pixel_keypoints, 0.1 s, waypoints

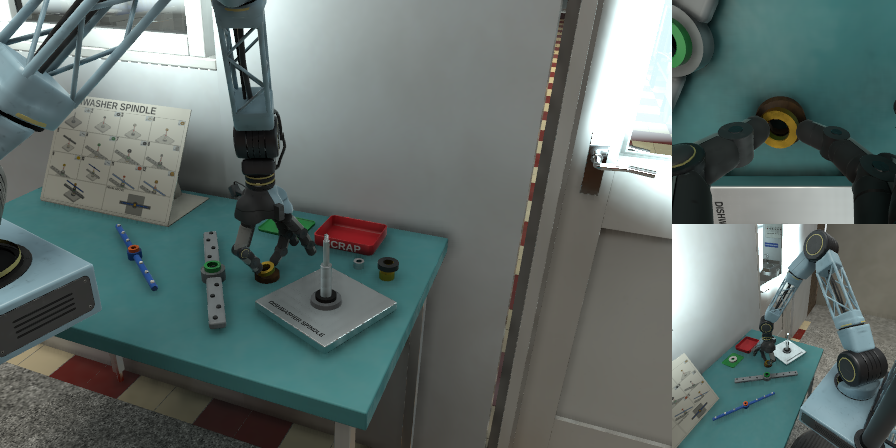R -150 78 1243, 1 89 46, 73 -32 60, 23, tips 0 -25 174, 30 102 173, 0 21 176, -30 102 173. Camera 669, 1 -89 -45

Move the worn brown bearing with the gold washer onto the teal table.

R422476509422554512431547504t500505500i500498500m500492498r500498500
